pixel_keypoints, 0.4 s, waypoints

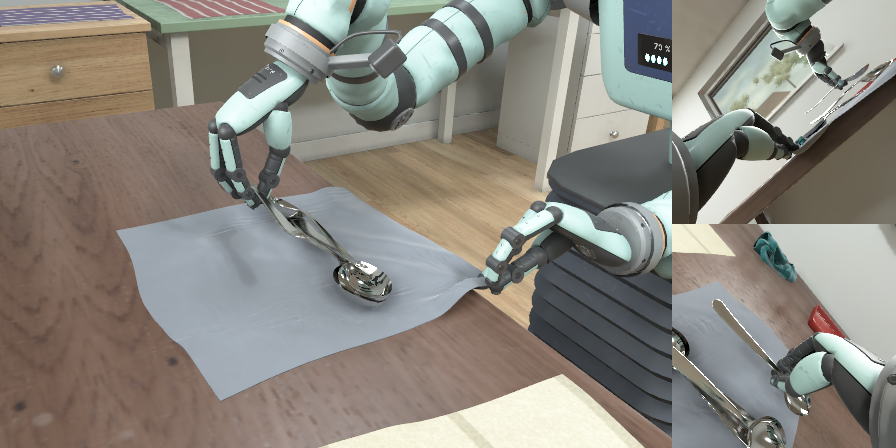R -73 -26 585, 0 90 44, -89 20 -41, 0, tips 13 34 103, 18 42 104, 4 41 105. L 134 47 545, -78 62 -9, 46 66 60, 0, tips 7 -42 103, 20 -41 105, 3 -54 104. Base. Camera 290, 1 -90 -44

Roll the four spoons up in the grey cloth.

R413251501t501504499i500497499m500500500 L764450500t507487496i496511495m500502500
